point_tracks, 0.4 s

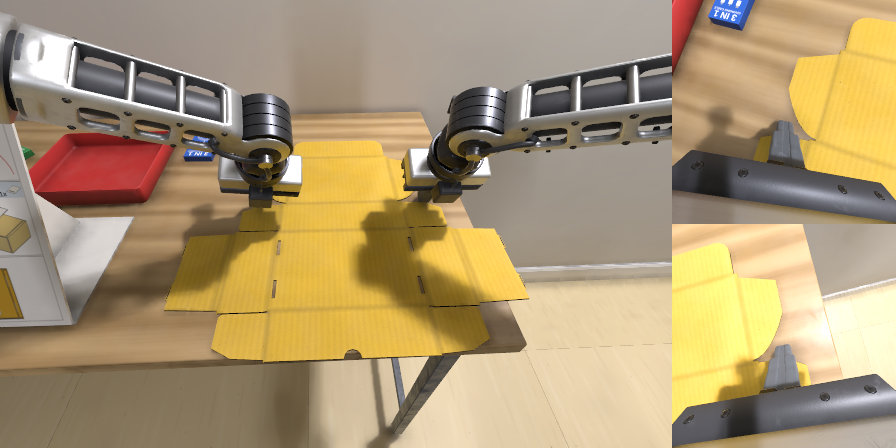R 154 -50 553, -1 29 96, 100 -2 2, 0. L -129 -43 544, -24 29 93, 97 4 24, 0. Base. Head -2 47. Camera 385, 0 -68 -73
0: (448.5, 161.0, 0.438)
1: (418.2, 194.0, 0.552)
2: (429.7, 193.8, 0.553)
10: (260.9, 165.7, 0.433)
11: (265.3, 197.9, 0.547)
12: (253.3, 197.3, 0.542)
base: (0.000, 0.000, 0.000)
head: (-0.040, 0.820)

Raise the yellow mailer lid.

0: (462.7, 168.2, 0.416)
1: (427.3, 201.7, 0.530)
2: (439.2, 201.3, 0.531)
10: (265.5, 175.6, 0.407)
11: (268.7, 208.1, 0.520)
12: (256.1, 207.7, 0.515)
